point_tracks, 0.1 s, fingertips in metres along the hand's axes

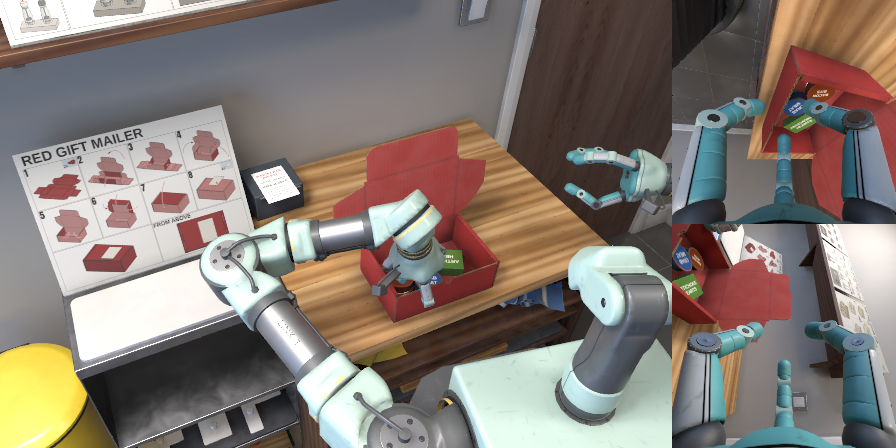R 441 -102 1119, -98 -14 16, 11 -97 -21, 56, tips 0 -36 146, 31 18 146, -32 19 146. L 158 107 1138, 18 48 86, -94 -17 30, 50, tips 0 33 147, 29 -17 147, -29 -16 147. Base. Camera 981, -1 -72 -69
0: (644.3, 175.9, 1.100)
1: (571.4, 187.8, 1.127)
2: (579.1, 147.1, 1.111)
3 thumb: (0.000, -0.036, 0.146)
4 index: (0.031, 0.018, 0.146)
5 middle: (-0.032, 0.019, 0.146)
10: (414.9, 252.0, 1.035)
11: (401.2, 276.7, 1.148)
12: (437.9, 284.1, 1.128)
13 thumb: (0.000, 0.033, 0.147)
14 index: (0.029, -0.017, 0.147)
15 middle: (-0.029, -0.016, 0.147)
base: (0.000, 0.000, 0.000)

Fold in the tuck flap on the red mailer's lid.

0: (644.0, 175.6, 1.101)
1: (571.1, 187.6, 1.128)
2: (578.8, 147.0, 1.112)
3 thumb: (0.000, -0.035, 0.146)
5 middle: (-0.032, 0.018, 0.146)
10: (414.6, 251.7, 1.036)
11: (401.1, 276.5, 1.149)
12: (437.6, 283.8, 1.129)
15 middle: (-0.028, -0.017, 0.146)
base: (0.013, -0.048, 0.088)
